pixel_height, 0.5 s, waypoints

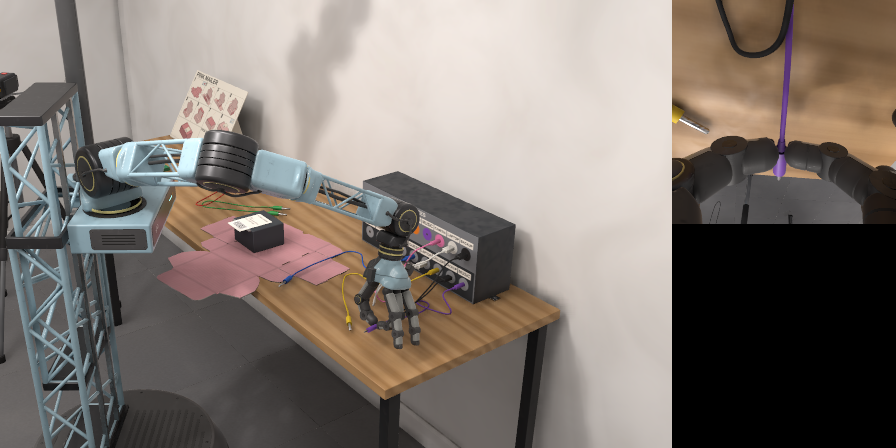R 101 1066 1702, -16 96 -23, 70 -6 -72, 4, tips 0 -17 158, 30 98 174, 0 11 161, -30 96 176. Base. Camera 1112, 0 42 91, 100 0 0

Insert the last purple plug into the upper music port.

R376322054500499500496t500512493i500497502m500482489r500499500 B500500500
